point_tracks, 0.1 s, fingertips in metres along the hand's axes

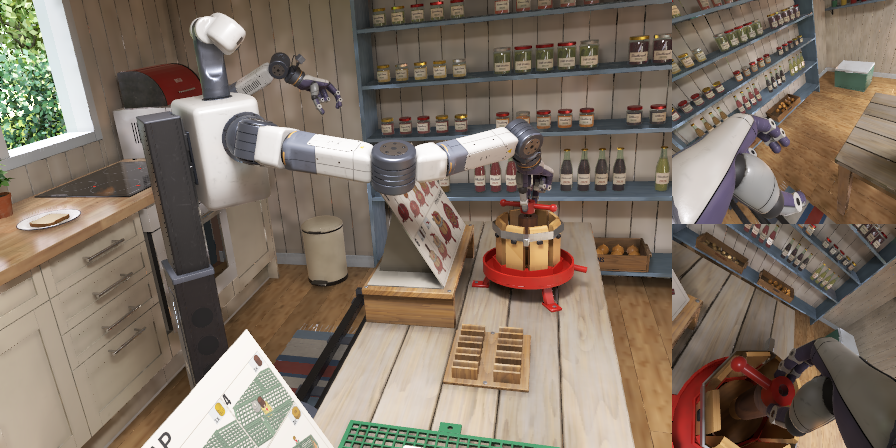R 491 -53 1489, 10 93 35, 55 -35 76, 28, tips 15 24 124, 24 67 126, 6 67 125, -10 43 56, -22 42 51. L -20 -406 2028, 44 90 6, -76 40 -52, 58, tips 14 -10 125, 24 -84 125, 6 -83 125, -10 -40 66, -22 -39 60. Base. Camera 744, -11 -94 -34
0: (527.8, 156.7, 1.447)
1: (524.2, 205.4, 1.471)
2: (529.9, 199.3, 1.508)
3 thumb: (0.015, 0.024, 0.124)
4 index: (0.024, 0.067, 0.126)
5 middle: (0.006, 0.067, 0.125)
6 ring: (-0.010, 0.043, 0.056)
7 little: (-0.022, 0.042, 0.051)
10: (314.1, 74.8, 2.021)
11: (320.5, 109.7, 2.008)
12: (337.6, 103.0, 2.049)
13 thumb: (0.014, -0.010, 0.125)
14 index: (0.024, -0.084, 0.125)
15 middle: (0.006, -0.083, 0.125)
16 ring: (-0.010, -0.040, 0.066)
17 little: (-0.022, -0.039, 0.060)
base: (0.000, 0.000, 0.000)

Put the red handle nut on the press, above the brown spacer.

0: (527.0, 156.9, 1.446)
1: (524.2, 204.5, 1.477)
2: (529.3, 200.3, 1.501)
3 thumb: (0.016, 0.044, 0.119)
4 index: (0.022, 0.057, 0.123)
5 middle: (0.006, 0.057, 0.122)
7 little: (-0.022, 0.041, 0.052)
10: (314.0, 74.6, 2.021)
11: (320.4, 109.6, 2.008)
12: (337.7, 102.8, 2.049)
13 thumb: (0.015, -0.009, 0.125)
17 little: (-0.021, -0.039, 0.060)
